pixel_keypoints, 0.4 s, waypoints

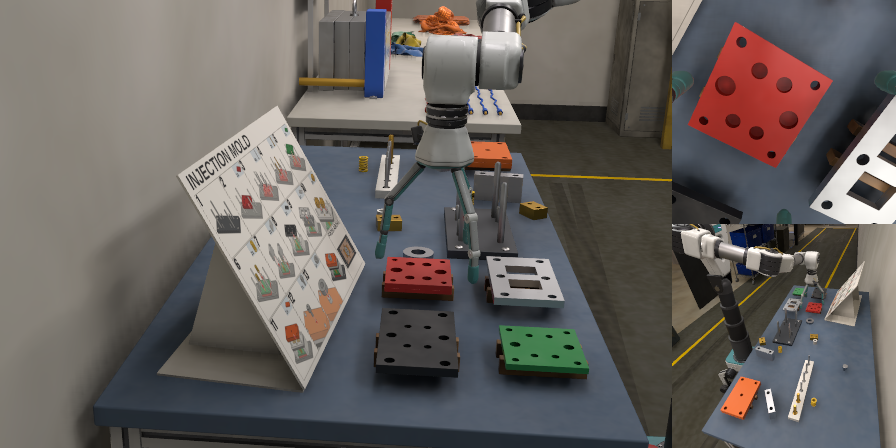R 159 47 1285, -1 94 33, 100 4 -9, 169, tips 0 -91 199, 79 45 199, -79 45 199. Base. Camera 532, 1 -94 -33

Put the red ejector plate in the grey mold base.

R605460510539566509664574510t500500500i500500500m500500500 B500500500
